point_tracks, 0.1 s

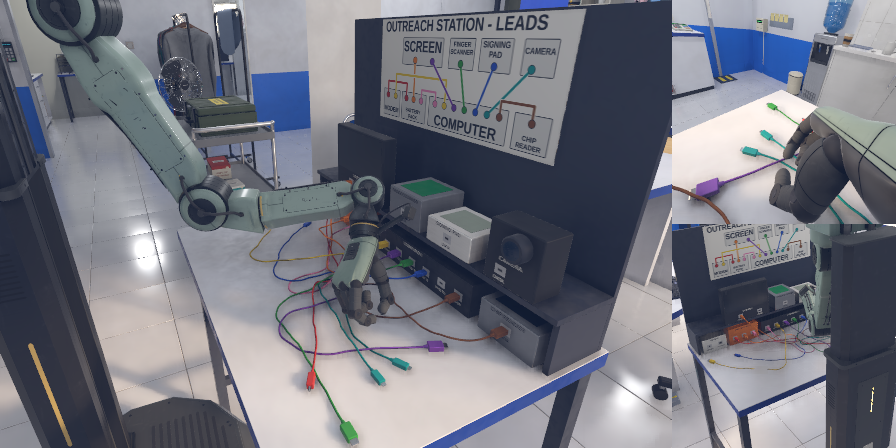R 83 188 830, 36 93 10, -66 32 -68, 7, tips 22 37 128, 24 75 131, 8 52 89, -14 48 80. Camera 566, -1 -91 -42
0: (355.7, 262.4, 0.818)
1: (381.2, 315.1, 0.839)
2: (373.0, 321.8, 0.820)
3: (0.022, 0.037, 0.128)
4: (0.024, 0.075, 0.131)
5: (0.008, 0.052, 0.089)
6: (-0.014, 0.048, 0.080)

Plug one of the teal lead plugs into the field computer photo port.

0: (354.9, 271.8, 0.798)
1: (378.8, 328.1, 0.812)
2: (368.6, 334.2, 0.796)
4: (0.023, 0.076, 0.131)
5: (0.008, 0.052, 0.090)
6: (-0.014, 0.048, 0.079)
